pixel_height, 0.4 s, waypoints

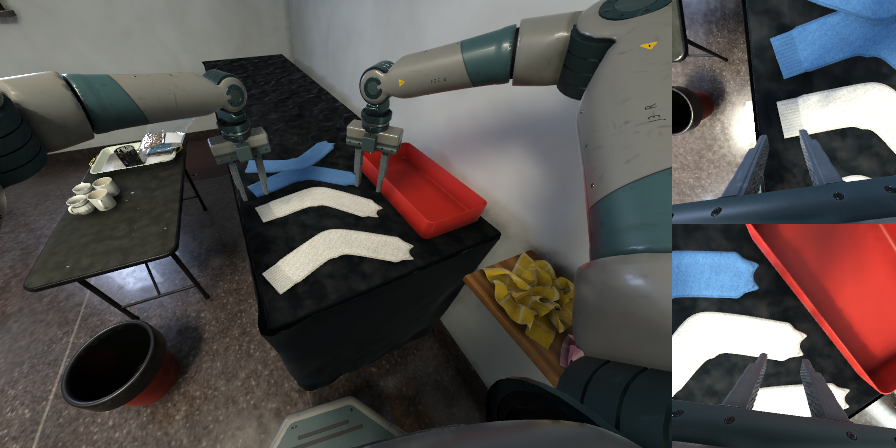R 93 418 563, 0 100 0, 91 0 -42, 52. L -228 426 536, 0 100 -1, 88 0 48, 48. Base. Head -14 46. Camera 524, 0 72 69, 100 0 0

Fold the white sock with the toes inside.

R366201032500499500484 L266204033501500500488 B500500500
